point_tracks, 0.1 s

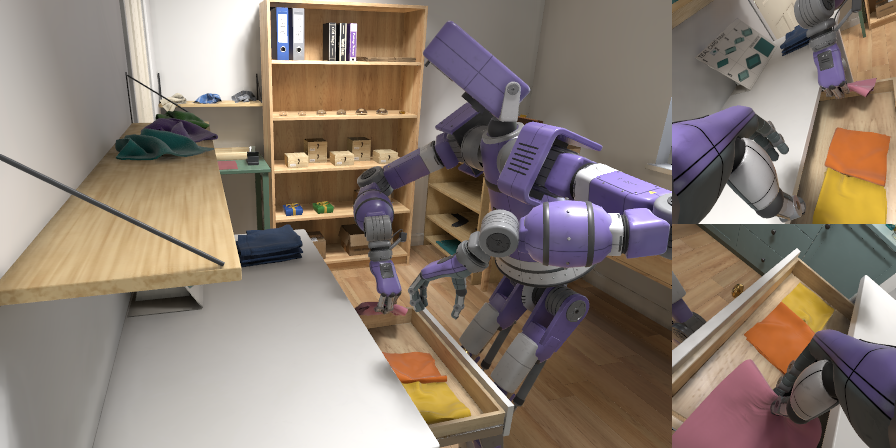R 139 229 1322, -9 83 55, 29 55 -78, 0, tips 15 36 125, 21 50 126, 6 52 126, -13 47 122. L 217 175 1004, -2 94 34, 82 21 -53, 55, tips 15 -12 125, 21 -82 125, 4 -82 125, -13 -82 122. Base. Camera 1460, 2 -94 -33
0: (392.1, 272.4, 1.256)
1: (383.8, 303.5, 1.330)
2: (386.5, 308.5, 1.314)
3: (0.015, 0.036, 0.125)
4: (0.021, 0.050, 0.126)
5: (0.006, 0.052, 0.126)
6: (-0.013, 0.047, 0.122)
10: (443.5, 253.7, 0.964)
11: (455.2, 311.6, 0.985)
12: (421.7, 301.0, 1.024)
13: (0.015, -0.012, 0.125)
14: (0.021, -0.082, 0.125)
15: (0.004, -0.082, 0.125)
16: (-0.013, -0.082, 0.122)
base: (0.000, 0.000, 0.000)

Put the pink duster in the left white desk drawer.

0: (395.1, 280.3, 1.242)
1: (385.8, 310.2, 1.318)
2: (388.6, 315.4, 1.303)
3: (0.020, 0.074, 0.106)
4: (0.019, 0.027, 0.114)
5: (0.005, 0.039, 0.120)
6: (-0.013, 0.048, 0.122)
10: (443.6, 253.7, 0.964)
11: (455.2, 311.6, 0.985)
12: (421.8, 301.0, 1.024)
14: (0.022, -0.082, 0.125)
